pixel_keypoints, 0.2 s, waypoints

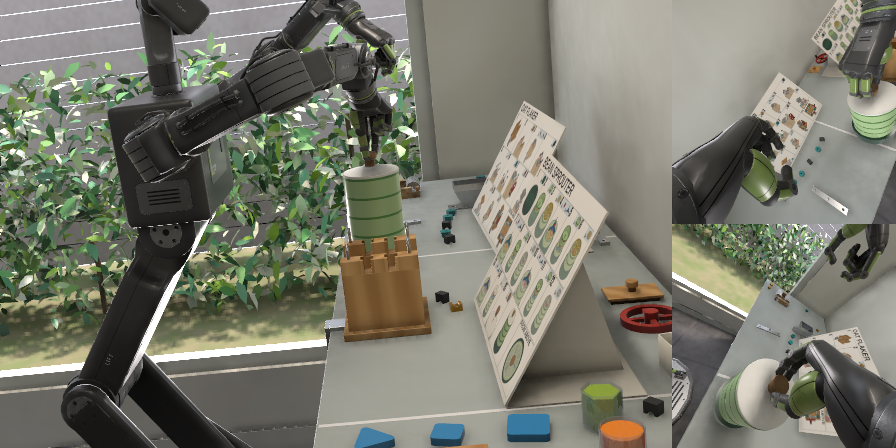R 66 -149 1799, 12 96 26, 26 -28 92, 23, tips 15 27 125, 24 64 125, 6 64 125, -10 43 56, -22 42 51. L 95 -333 2001, 11 96 26, -83 -5 56, 14, tips 17 -27 106, 17 -67 107, 7 -43 74, -10 -40 66, -21 -39 59. Base. Camera 583, -13 -96 -26

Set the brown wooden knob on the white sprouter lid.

R524306501529394505534390496t501523493i499491497m499487495r500500500l501499501 L535202500533282501547281499t501501499i500500500m500500500r500500500l500500500 B500500500
